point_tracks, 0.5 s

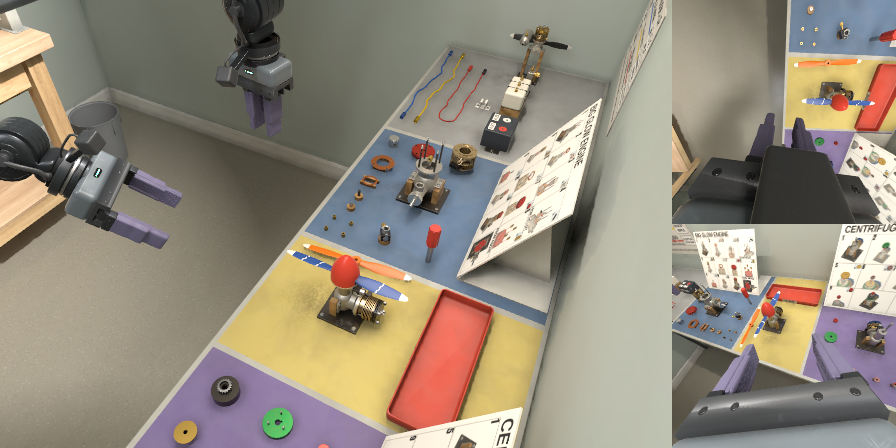R -254 -10 738, 80 42 43, 0 71 -70, 76. L -122 -174 860, -2 70 71, 81 43 -40, 28. Base. Camera 838, 2 -71 -71
0: (81.6, 179.0, 0.687)
1: (171.4, 194.7, 0.772)
2: (155.6, 240.1, 0.704)
10: (258.2, 57.3, 0.775)
11: (275.1, 127.3, 0.851)
12: (254.3, 117.8, 0.870)
base: (0.000, 0.000, 0.000)

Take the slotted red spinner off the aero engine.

0: (82.3, 178.9, 0.687)
1: (172.0, 194.7, 0.772)
2: (156.2, 240.1, 0.704)
10: (258.8, 57.3, 0.775)
11: (275.7, 127.3, 0.851)
12: (254.9, 117.8, 0.870)
base: (0.076, 0.118, -0.111)
